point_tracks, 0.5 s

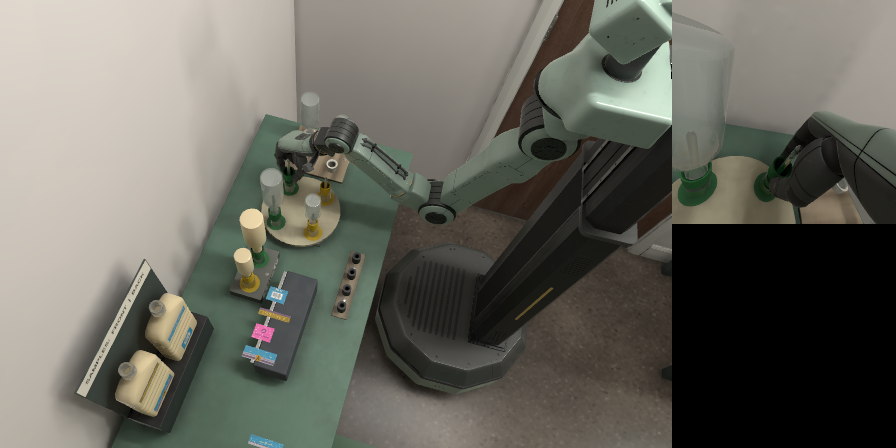R -132 -148 1479, -18 57 80, -74 -61 27, 15, tips 20 32 149, 20 80 150, 8 54 76, -14 52 67. Base. Camera 1361, 5 -47 -88
0: (293.3, 140.9, 1.383)
1: (292.9, 174.3, 1.474)
2: (283.9, 166.9, 1.484)
3: (0.020, 0.032, 0.149)
4: (0.020, 0.080, 0.150)
5: (0.008, 0.054, 0.076)
6: (-0.014, 0.052, 0.067)
base: (0.000, 0.000, 0.000)

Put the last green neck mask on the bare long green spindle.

0: (293.7, 146.0, 1.404)
1: (291.1, 176.9, 1.497)
2: (286.0, 172.8, 1.503)
3: (0.021, 0.048, 0.145)
4: (0.022, 0.064, 0.146)
5: (0.009, 0.054, 0.076)
